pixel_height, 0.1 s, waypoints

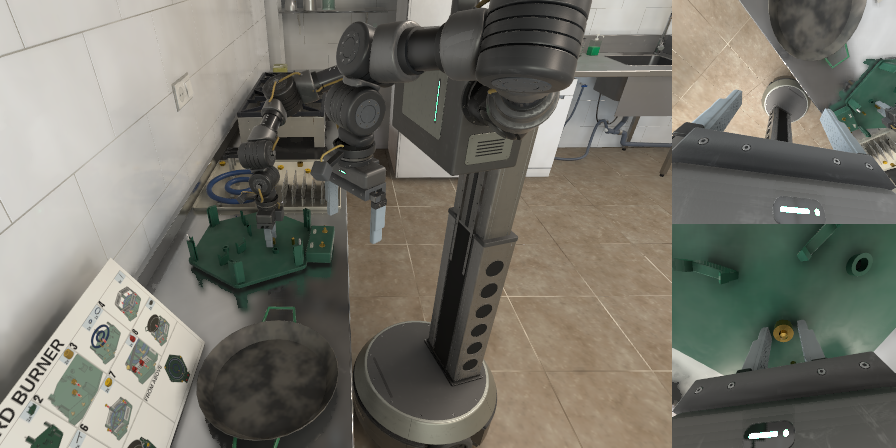R -211 748 1068, 0 100 0, 8 0 100, 38. L 27 407 635, 0 100 0, -62 0 78, 110. Base. Camera 790, -1 54 84, 100 1 0

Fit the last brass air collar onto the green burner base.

R269223089500501500509 L352220382500501500500 B500500500
